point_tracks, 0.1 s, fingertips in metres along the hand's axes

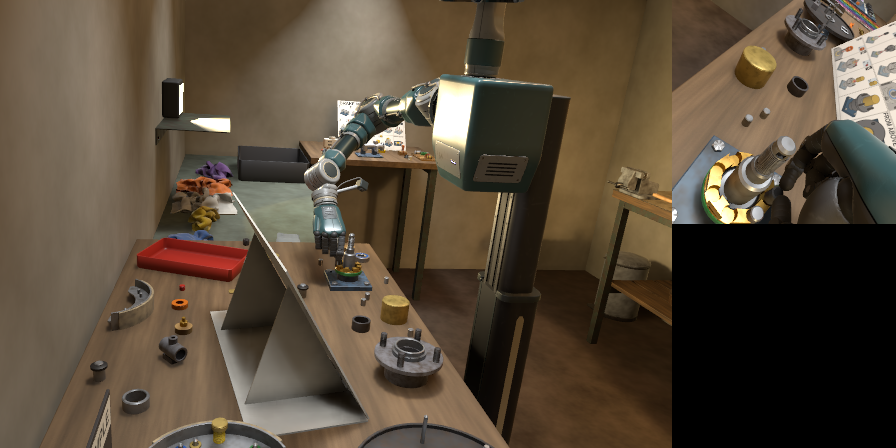R 0 91 1392, 1 96 27, 18 27 -95, 1, tips 18 34 107, 19 55 109, 7 45 63, -10 43 56, -22 42 51. Base. Camera 555, 8 -95 -29
0: (334.5, 213.0, 1.359)
1: (334.4, 258.6, 1.402)
2: (335.9, 261.4, 1.382)
3 thumb: (0.018, 0.034, 0.107)
4 index: (0.019, 0.055, 0.109)
5 middle: (0.007, 0.045, 0.063)
6 ring: (-0.010, 0.043, 0.056)
7 little: (-0.022, 0.042, 0.051)
base: (0.000, 0.000, 0.000)

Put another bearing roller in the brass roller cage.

0: (334.6, 214.2, 1.360)
1: (334.5, 259.8, 1.402)
2: (336.0, 262.5, 1.383)
3 thumb: (0.018, 0.041, 0.104)
4 index: (0.020, 0.049, 0.105)
7 little: (-0.021, 0.041, 0.052)
